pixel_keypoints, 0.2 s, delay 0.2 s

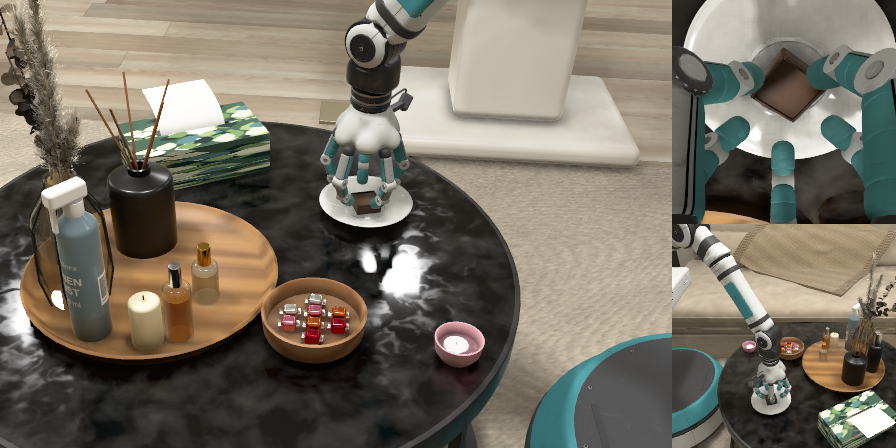R 42 -56 1333, -6 81 58, -4 58 -81, 53, tips 0 -34 146, 35 -11 147, 21 28 147, -20 27 146, -32 -10 146. Camera 762, 4 -82 -57

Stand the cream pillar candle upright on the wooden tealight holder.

R516337438505421446509468435t500493500i505498500m503504500r496506500l494497500
